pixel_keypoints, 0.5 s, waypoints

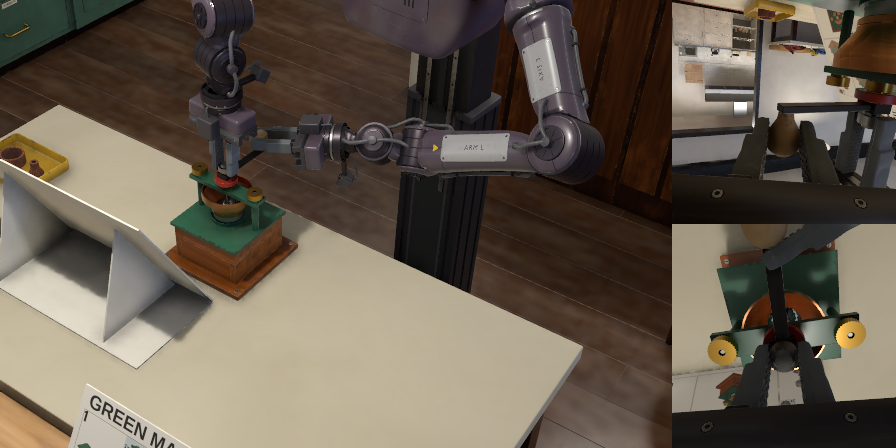R -189 -101 1689, -3 77 63, 79 40 -46, 22. L -132 -150 1746, -97 -6 22, -21 62 -76, 25. Base. Camera 1200, 3 -77 -63

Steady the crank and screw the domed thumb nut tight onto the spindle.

R386322500377402502401421498 L490375500422380502427364498 B500500500
